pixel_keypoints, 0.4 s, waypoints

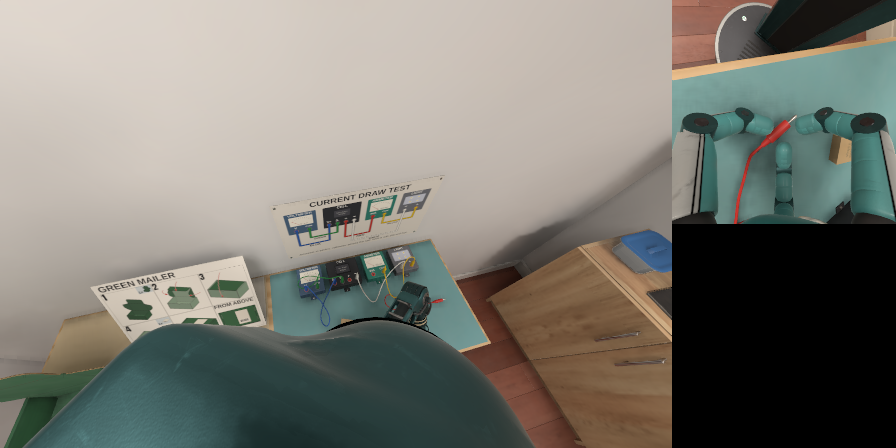R 186 415 769, -44 73 52, -84 -54 6, 27, tips 0 -21 136, 19 11 137, -19 11 137. Base. Head 31 54. Camera 887, 0 -58 -81

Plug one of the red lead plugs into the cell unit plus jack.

R571652524558684522544670523t500500500i500500500m500500500 B500500500 E500500
